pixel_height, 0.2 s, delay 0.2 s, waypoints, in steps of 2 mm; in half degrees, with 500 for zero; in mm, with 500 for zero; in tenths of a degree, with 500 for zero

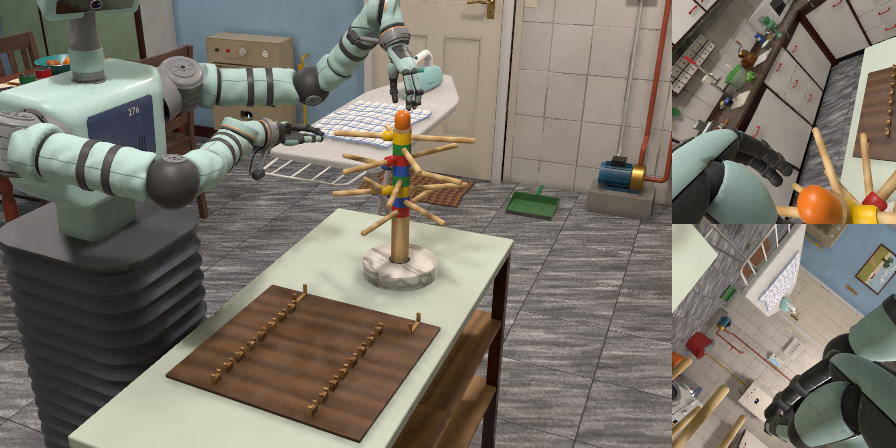R -51 526 1566, 98 18 8, -8 -1 100, 0, tips 12 37 104, 18 45 105, 3 41 105. L 129 432 1513, 1 100 -1, -46 1 89, 46, tips 13 -9 104, 18 -68 106, 4 -68 105. Base. Camera 1657, -1 42 91, 100 2 0

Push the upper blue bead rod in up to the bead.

R323149545500500500500t501504499i499497499m500499499 L402100612499500501501t500500500i501500500m500500501 B500501500
